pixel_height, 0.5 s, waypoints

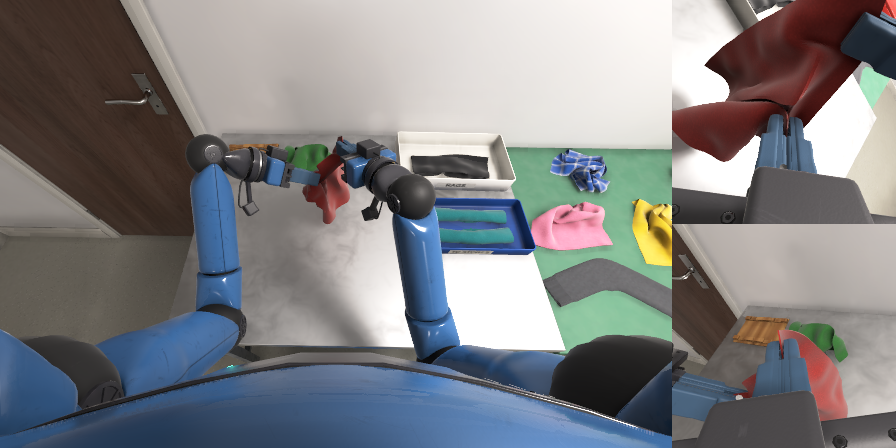R 16 476 459, -47 35 81, 88 13 46, 2. L -53 538 427, 80 56 21, 53 -50 -69, 4. Base. Head 0 60. Camera 786, 0 87 50, 100 0 0

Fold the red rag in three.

R343148309500500500498 L309178248500500501524 B500500500
